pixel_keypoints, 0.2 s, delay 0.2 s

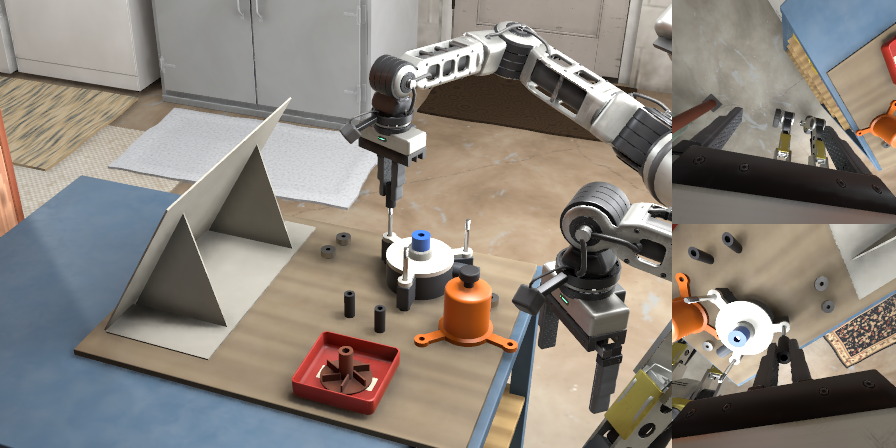R 94 -58 1623, 1 85 52, -72 -36 60, 16. L 278 170 1109, 1 85 52, -31 -50 81, 110. Base. Camera 963, -1 -85 -52

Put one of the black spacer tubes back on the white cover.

R555370507557465509549460504 B500500500
